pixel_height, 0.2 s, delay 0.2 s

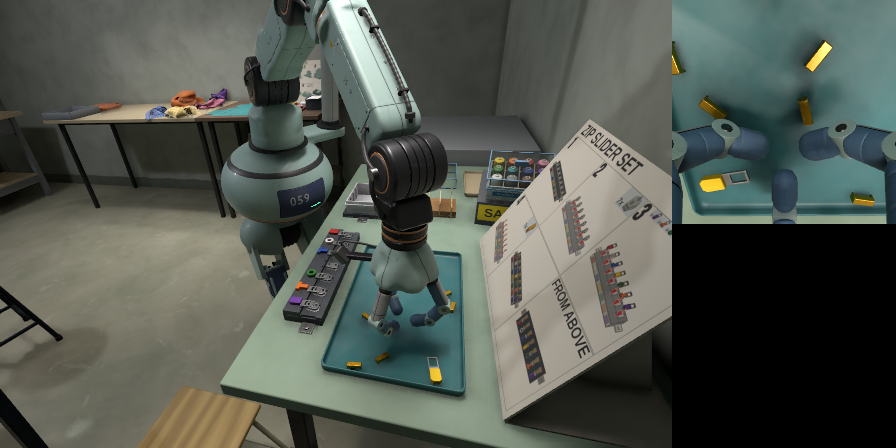R 71 401 404, 0 100 0, 73 0 69, 24, tips 0 -20 133, 17 10 133, -17 10 132. Base. Camera 433, -4 48 88, 100 8 0

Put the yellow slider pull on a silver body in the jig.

R419345031499563500501t500500500i500500500m500500500 B500500500
